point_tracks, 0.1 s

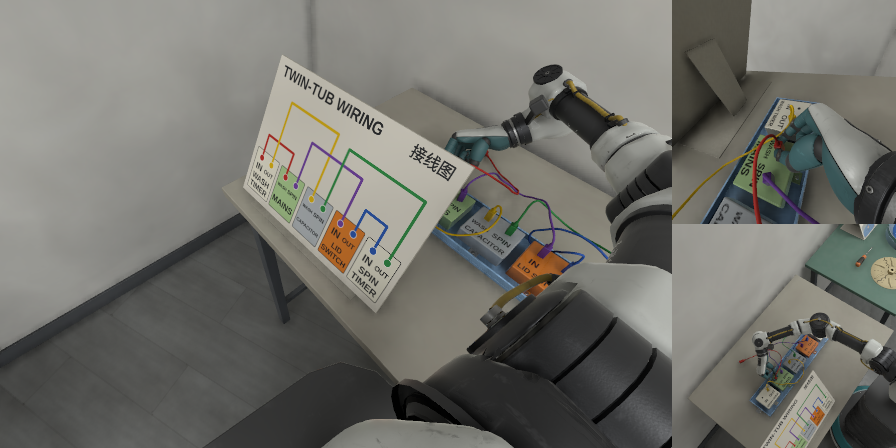R 243 -106 695, -49 83 24, -72 -55 43, 1, tips 14 35 124, 16 57 125, 7 45 63, -10 43 56, -22 42 50. Base. Camera 557, 3 -60 -80
0: (479.9, 124.3, 0.666)
1: (450.7, 176.7, 0.691)
2: (442.4, 172.0, 0.700)
3: (0.014, 0.035, 0.124)
4: (0.016, 0.057, 0.125)
5: (0.007, 0.045, 0.063)
6: (-0.010, 0.043, 0.056)
7: (-0.022, 0.042, 0.050)
base: (0.000, 0.000, 0.000)

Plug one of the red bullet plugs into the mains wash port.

0: (479.1, 126.1, 0.669)
1: (450.0, 178.2, 0.694)
2: (441.9, 173.7, 0.703)
3: (0.017, 0.052, 0.118)
4: (0.018, 0.041, 0.119)
5: (0.006, 0.045, 0.063)
